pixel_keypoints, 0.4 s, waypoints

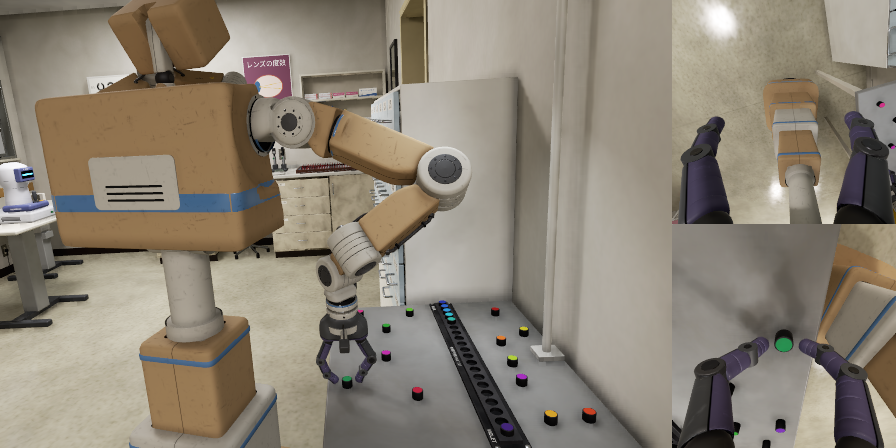R 22 304 910, 6 94 34, -100 5 4, 32, tips 0 -24 146, 0 24 146. L -266 -100 1371, 6 97 22, 96 1 -29, 126, tips 0 75 146, 0 -74 147. Base. Camera 523, -6 -97 -22

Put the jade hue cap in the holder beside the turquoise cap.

R506649501521725501499727500t500504500i500495500 L407389500433449500390449500 B500500501
